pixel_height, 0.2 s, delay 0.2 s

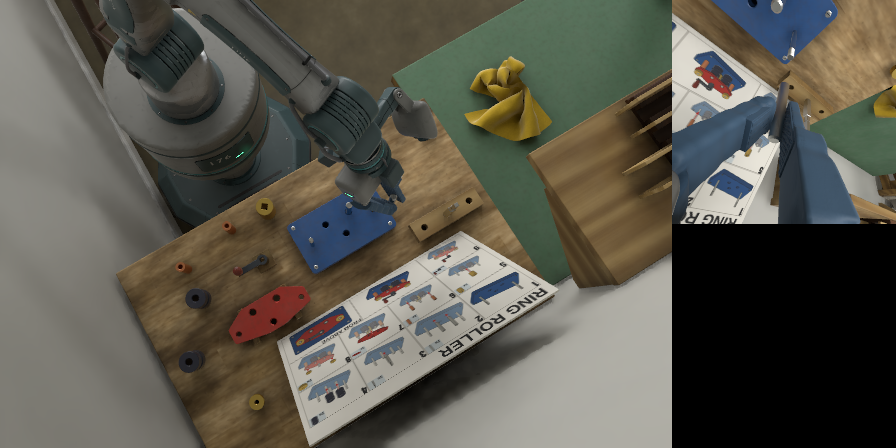R 97 866 200, 37 90 -23, 54 -1 84, 10. Camera 1033, 0 98 18, 100 0 0

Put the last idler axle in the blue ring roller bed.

R335210143499563501490
